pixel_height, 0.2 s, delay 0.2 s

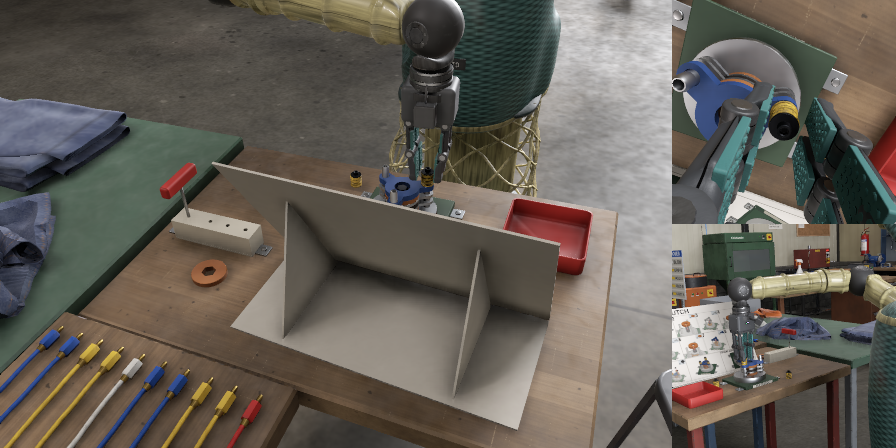R 115 544 829, 0 100 0, 95 0 -30, 26. Camera 658, -4 62 78, 100 7 0

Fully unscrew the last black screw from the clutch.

R427164115500597500500
